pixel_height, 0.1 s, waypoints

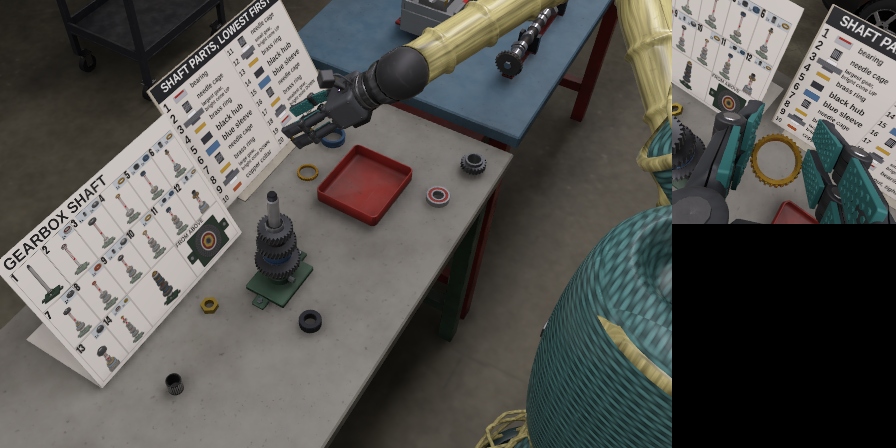R -63 943 1015, -75 64 16, 21 0 98, 47. Base. Camera 1223, 0 77 64, 100 0 0

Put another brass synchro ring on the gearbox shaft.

R280152301500500500485 B500500500
